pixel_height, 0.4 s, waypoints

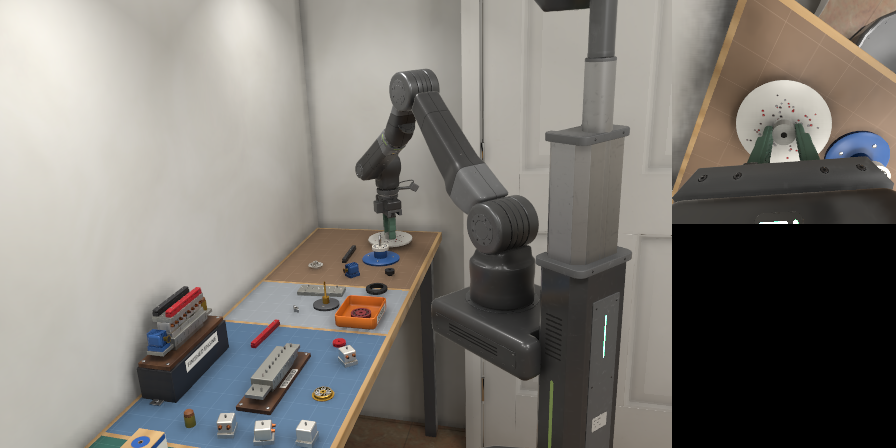R 125 655 1887, 0 100 0, 28 0 -96, 31. Camera 688, -2 31 95, 100 7 0

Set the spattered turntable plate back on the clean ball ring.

R388217087500500500470
